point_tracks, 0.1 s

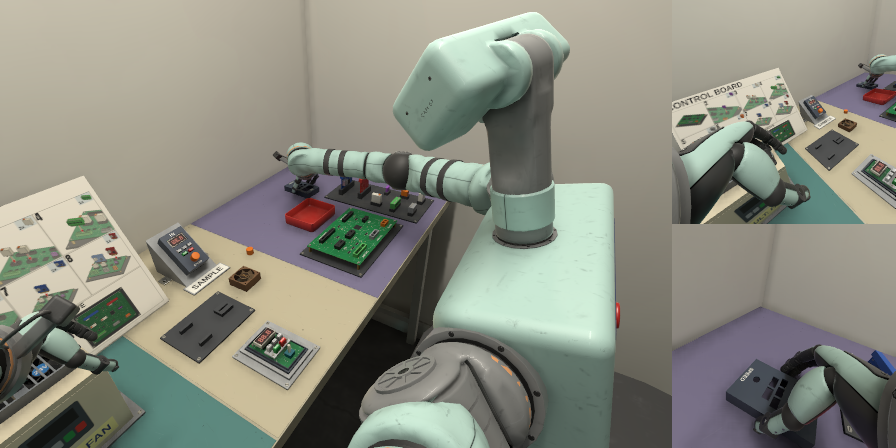R -111 -124 1202, -36 60 72, 59 -45 67, 62, tips 13 2 105, 18 77 105, 4 76 105. L -276 145 424, 37 49 79, 74 35 -57, 32, tips 13 -9 104, 13 -70 105, 5 -37 62. Base. Camera 564, -2 -84 -54
0: (312.7, 158.7, 1.117)
1: (292.8, 190.0, 1.175)
2: (309.0, 180.5, 1.230)
3: (0.013, 0.002, 0.105)
4: (0.018, 0.077, 0.105)
5: (0.004, 0.076, 0.105)
10: (-21.3, 318.6, 0.330)
11: (105.1, 361.0, 0.409)
12: (88.4, 336.5, 0.439)
13: (0.013, -0.009, 0.104)
14: (0.013, -0.070, 0.105)
15: (0.005, -0.037, 0.062)
base: (0.000, 0.000, 0.000)

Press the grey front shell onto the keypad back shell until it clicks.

0: (312.7, 158.7, 1.117)
1: (293.8, 189.4, 1.178)
2: (308.1, 181.1, 1.227)
3: (0.013, 0.008, 0.105)
4: (0.018, 0.072, 0.105)
5: (0.004, 0.071, 0.105)
10: (-21.3, 318.4, 0.330)
11: (105.1, 360.8, 0.409)
12: (88.4, 336.4, 0.439)
base: (0.000, 0.000, 0.001)
